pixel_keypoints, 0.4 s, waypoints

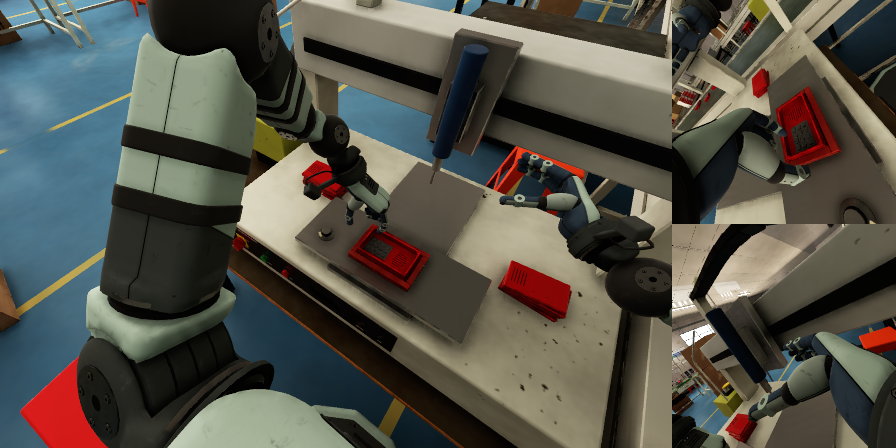R 283 -70 467, -81 -40 43, 57 -71 41, 81, tips 13 -10 103, 18 89 104, 3 90 105, -11 90 102. L 61 3 614, -9 64 76, -95 -28 13, 34, tips 12 -7 105, 12 -70 105, 6 -37 62, -8 -34 55. Camera 584, 0 -62 -79

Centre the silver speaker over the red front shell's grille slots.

R771474500668464500689401500 L518418550505494514528495522t500495500i500504500m500500500r500500499
